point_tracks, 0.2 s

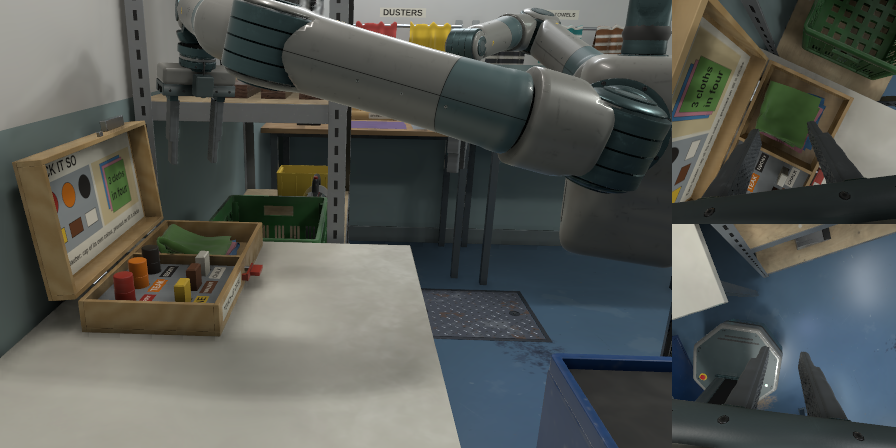R 272 -133 1295, -1 95 31, 46 -27 85, 40. L -268 -128 1069, -15 90 41, 85 -9 51, 64. Base. Camera 426, 1 -95 -31
0: (459.3, 110.7, 1.258)
1: (451.2, 166.7, 1.269)
2: (458.8, 161.9, 1.320)
10: (195.1, 91.3, 1.019)
11: (213.4, 154.2, 1.090)
12: (169.6, 155.7, 1.047)
base: (0.000, 0.000, 0.000)

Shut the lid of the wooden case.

10: (194.5, 71.7, 1.007)
11: (210.3, 134.7, 1.087)
12: (167.5, 137.9, 1.030)
